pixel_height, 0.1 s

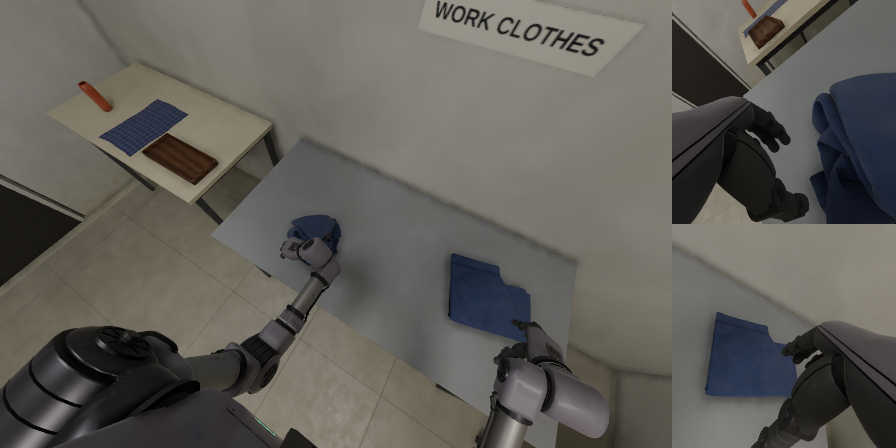R 453 662 -11, 0 100 0, 72 0 69, 96, tips 15 -12 123, 26 105 124, 5 106 125, -16 106 122, -40 102 103. L -143 836 299, 0 100 0, 85 1 -52, 59, tips 15 -10 124, 24 -84 126, 5 -84 125, -14 -84 122, -36 -84 109. Base. Head 31 63. Camera 935, 0 89 45, 100 0 0

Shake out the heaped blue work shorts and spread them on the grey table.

R508341273t500500500i500500500m500500500r500500500l500500500 L298253081500500500491t500495500i500504500m500504500r500505500l501504500 B500500500
